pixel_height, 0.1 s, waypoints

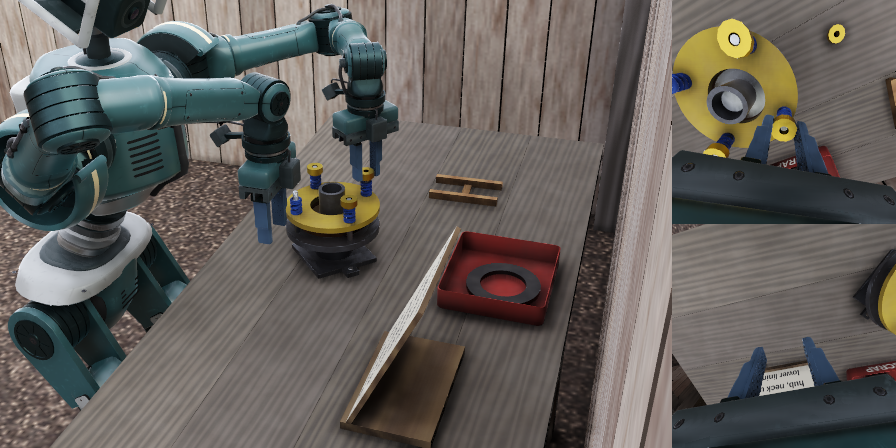R -115 686 1153, 0 100 0, 33 0 94, 46. L 35 739 1429, 0 100 0, 85 0 53, 27. Base. Camera 898, -1 51 86, 100 3 0

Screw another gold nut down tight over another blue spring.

R271225212499500500500 L365170159500500500514 B500500500
